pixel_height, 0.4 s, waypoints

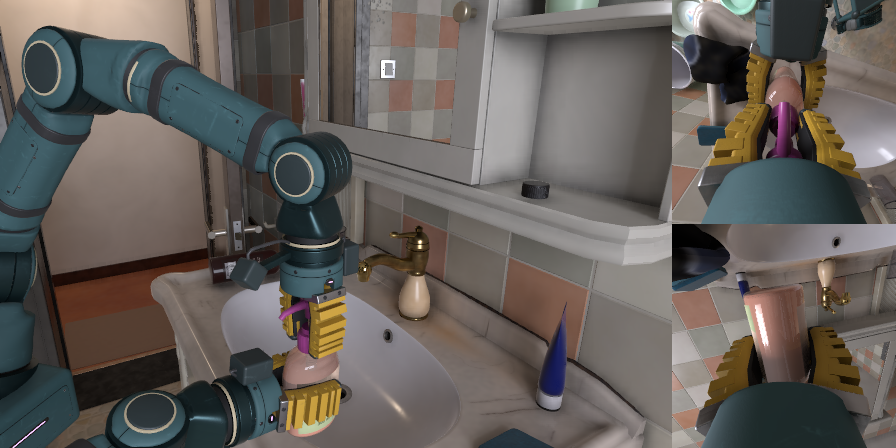R -28 352 467, 75 15 65, -65 0 76, 48. L -27 288 467, -1 100 0, -59 0 80, 27. Camera 481, 0 31 95, 100 0 0

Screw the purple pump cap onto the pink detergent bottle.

R310379130500500500490 L310335192499597501478
